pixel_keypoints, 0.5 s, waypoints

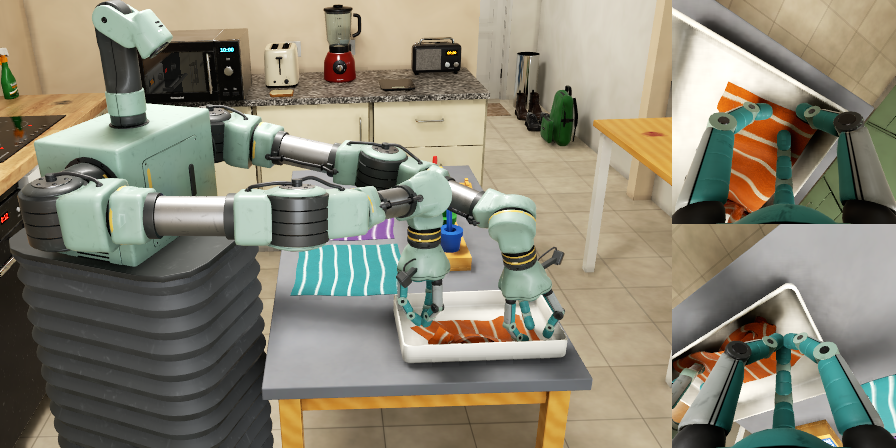R 161 174 1255, 3 94 34, -51 -28 81, 0, tips 0 -8 147, 6 3 147, -7 3 147. L 373 200 1278, 27 88 39, 84 -2 -54, 33, tips 0 24 147, 21 -12 147, -21 -12 147. Base. Camera 739, -3 -91 -41

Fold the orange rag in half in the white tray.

R586542500598643483573621517t500474500i524514500m476513500 L685576500711659499680655501t500500500i500500500m498498501 B500500500
